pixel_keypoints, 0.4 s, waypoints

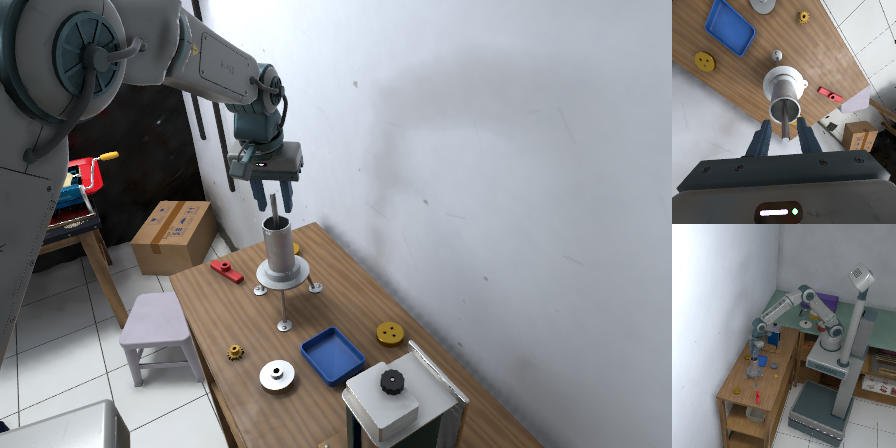R -107 -36 803, 6 70 71, -99 -6 14, 36. Camera 676, -4 -81 -58

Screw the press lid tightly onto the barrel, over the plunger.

R423383435462470446405474435
